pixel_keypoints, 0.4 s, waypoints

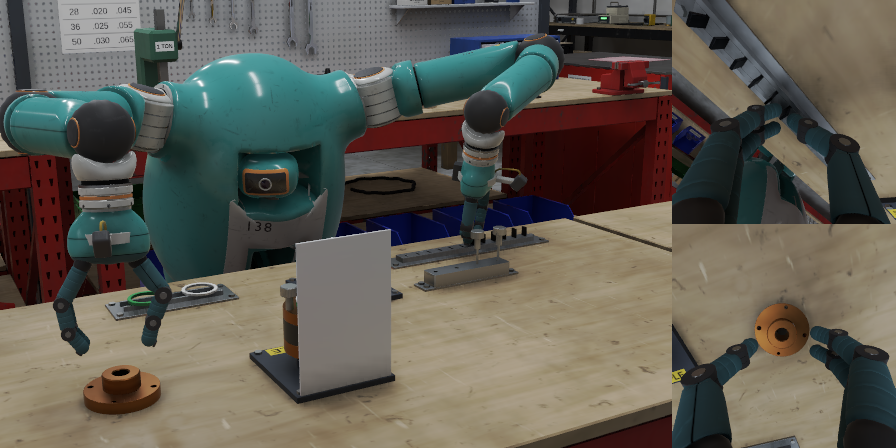R -254 129 1030, 4 99 11, -98 6 -19, 58, tips 0 -38 145, 12 37 146, -12 37 146. L 238 17 1593, -4 86 51, -32 47 -82, 5, tips 0 12 145, 12 -11 147, -12 -11 146. Base. Camera 1320, -2 -97 -26

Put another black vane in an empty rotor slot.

R273512500316661500243670500t500500500i500499500m500500500 L640423500630517502633508499t500496500i500505500m500505500
